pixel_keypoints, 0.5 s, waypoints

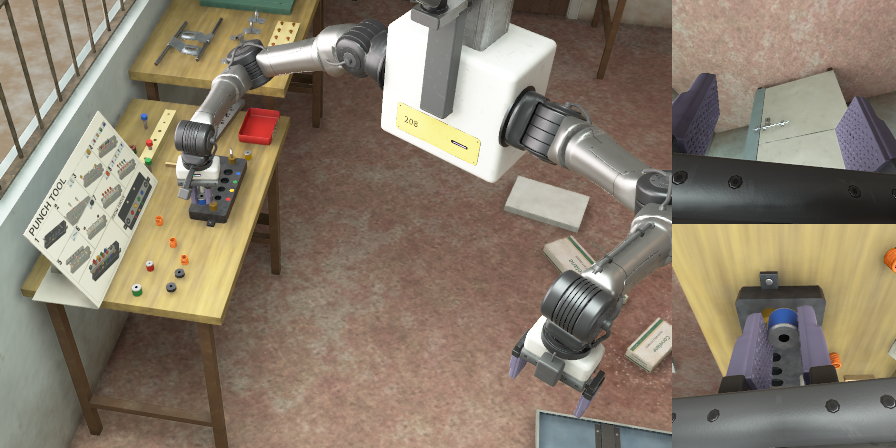R -320 -69 1971, -3 71 70, -100 -2 -2, 23. L 310 231 1193, -2 72 70, 78 45 -43, 94. Base. Camera 1428, 2 -72 -70

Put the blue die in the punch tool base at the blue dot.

R376351533385409531377408531 L730659501 B500500500
